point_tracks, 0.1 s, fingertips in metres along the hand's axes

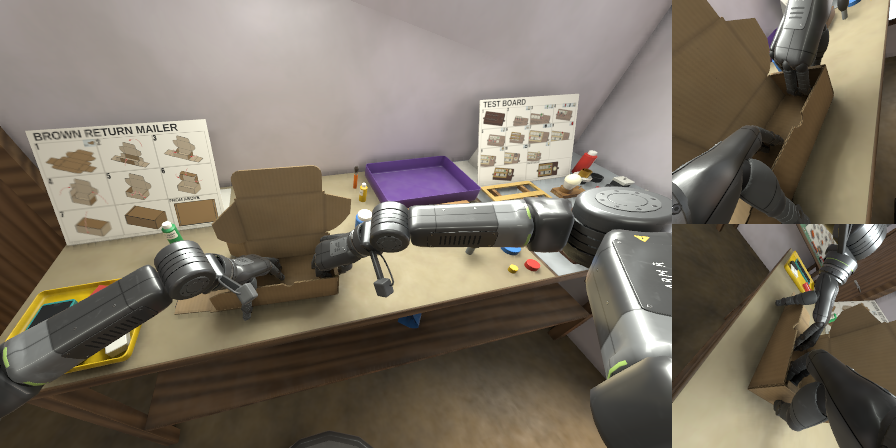R -8 117 615, 0 49 87, -100 3 -1, 8, tips 13 34 124, 22 56 122, 5 59 123, -10 43 53, -22 42 51. L -166 162 591, 4 76 65, -46 59 -66, 96, tips 15 13 123, 21 -105 124, 4 -113 124, -13 -106 122, -28 -104 102. Base. Camera 542, 2 -73 -68
0: (331.0, 252.1, 0.510)
1: (337.6, 271.1, 0.615)
2: (326.1, 271.5, 0.615)
3 thumb: (0.013, 0.034, 0.124)
4 index: (0.022, 0.056, 0.122)
5 middle: (0.005, 0.059, 0.123)
6 ring: (-0.010, 0.043, 0.053)
7 little: (-0.022, 0.042, 0.051)
10: (249.8, 258.2, 0.513)
11: (246.0, 313.7, 0.552)
12: (278.6, 274.9, 0.629)
13 thumb: (0.015, 0.013, 0.123)
14 index: (0.021, -0.105, 0.124)
15 middle: (0.004, -0.113, 0.124)
16 ring: (-0.013, -0.106, 0.122)
17 little: (-0.028, -0.104, 0.102)
base: (0.000, 0.000, 0.000)

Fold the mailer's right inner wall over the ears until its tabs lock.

0: (331.0, 255.7, 0.521)
1: (336.3, 274.7, 0.625)
2: (328.1, 274.9, 0.625)
3 thumb: (0.014, 0.037, 0.122)
4 index: (0.023, 0.057, 0.122)
5 middle: (0.005, 0.060, 0.124)
6 ring: (-0.010, 0.043, 0.056)
10: (252.6, 261.0, 0.528)
11: (246.2, 317.2, 0.558)
12: (278.9, 280.3, 0.640)
13 thumb: (0.015, 0.012, 0.123)
14 index: (0.021, -0.106, 0.124)
15 middle: (0.003, -0.111, 0.126)
17 little: (-0.028, -0.104, 0.103)
